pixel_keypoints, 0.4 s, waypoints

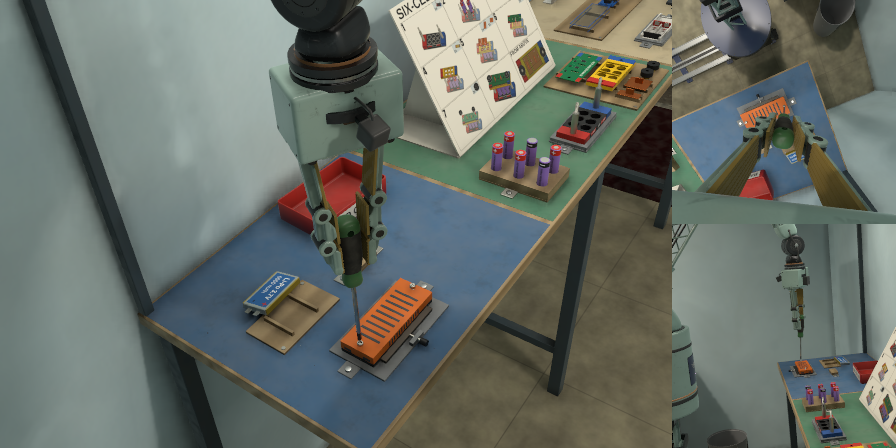R 17 28 864, 8 77 63, -93 29 -23, 30. Base. Camera 771, -8 -77 -63

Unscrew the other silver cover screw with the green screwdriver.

R508413499523534490507531509 B500500500
